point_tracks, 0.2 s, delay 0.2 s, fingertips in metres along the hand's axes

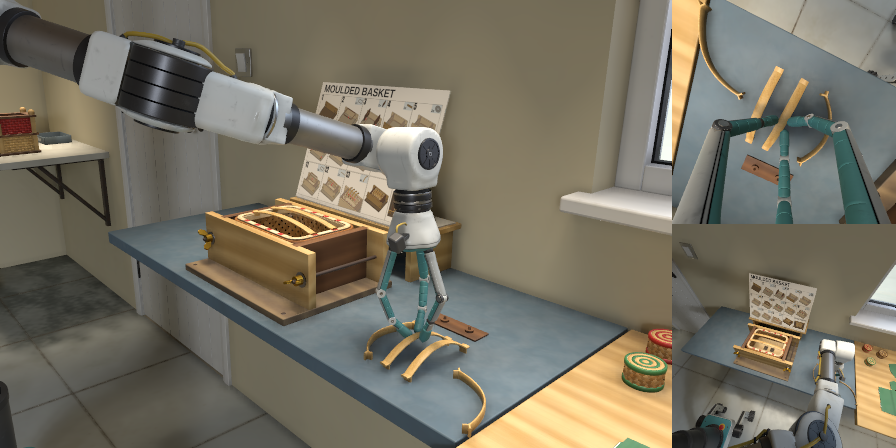R 130 175 958, 5 97 22, -58 -15 80, 15, tips 0 -16 200, 10 7 199, -11 7 199. Base. Camera 483, 0 -96 -28
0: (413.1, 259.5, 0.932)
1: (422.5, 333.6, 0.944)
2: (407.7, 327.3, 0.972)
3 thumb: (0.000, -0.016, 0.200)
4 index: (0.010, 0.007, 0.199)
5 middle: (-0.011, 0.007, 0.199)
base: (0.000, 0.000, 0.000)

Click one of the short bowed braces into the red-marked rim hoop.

0: (393.3, 221.1, 0.956)
1: (399.7, 292.6, 0.974)
2: (391.7, 289.7, 0.990)
3 thumb: (0.000, -0.010, 0.198)
4 index: (0.009, 0.002, 0.198)
5 middle: (-0.011, 0.003, 0.199)
